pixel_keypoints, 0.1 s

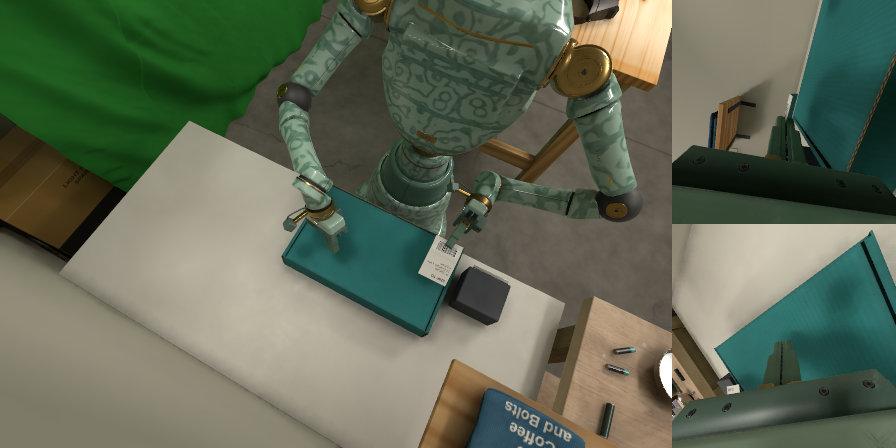R -6 61 999, 22 73 65, -61 -42 67, 0. L 300 53 1008, -61 75 -25, 2 33 94, 0. Base. Camera 1864, 2 -39 -92

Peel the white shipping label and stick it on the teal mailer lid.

R485482500500537498493530503 L625473501599526507602522499 B500500500
